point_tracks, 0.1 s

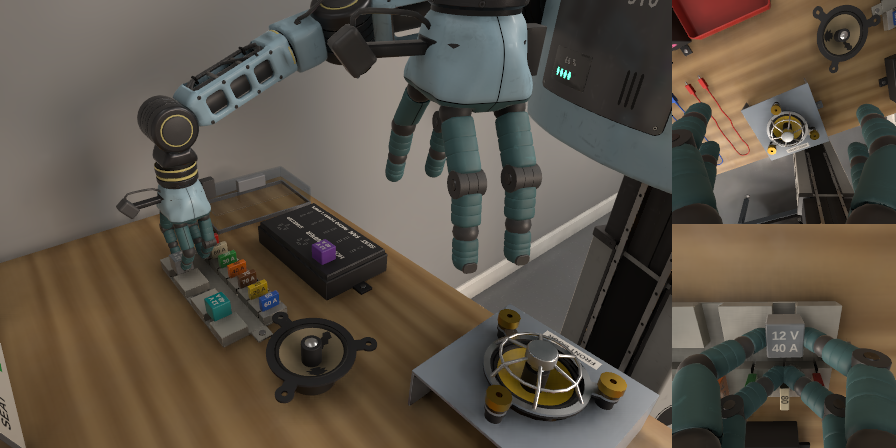R -235 49 774, -1 85 53, -62 -42 67, 20, tips 19 -18 129, 19 19 131, -19 4 130, -19 -5 131. L 85 -18 359, 0 85 52, -24 -51 83, 112, tips 19 66 131, 19 -66 131, -19 -66 131, -19 66 131. Base. Camera 1328, 1 -85 -52
0: (179.0, 187.5, 0.711)
1: (196.3, 258.7, 0.760)
2: (186.0, 247.4, 0.787)
3: (0.019, -0.018, 0.129)
4: (0.019, 0.019, 0.131)
5: (-0.019, 0.004, 0.130)
6: (-0.019, -0.005, 0.131)
10: (471.2, 30.7, 0.297)
11: (413.9, 164.0, 0.414)
12: (491.3, 247.0, 0.305)
13: (0.019, 0.066, 0.131)
14: (0.019, -0.066, 0.131)
15: (-0.019, -0.066, 0.131)
16: (-0.019, 0.066, 0.131)
base: (0.000, 0.000, 0.000)

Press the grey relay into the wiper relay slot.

0: (178.3, 174.4, 0.700)
1: (193.9, 245.4, 0.755)
2: (187.3, 238.3, 0.772)
3: (0.019, 0.016, 0.108)
4: (0.019, -0.031, 0.088)
5: (-0.019, -0.040, 0.082)
6: (-0.019, 0.040, 0.082)
10: (471.6, 30.4, 0.297)
11: (414.2, 163.9, 0.414)
12: (491.8, 246.7, 0.305)
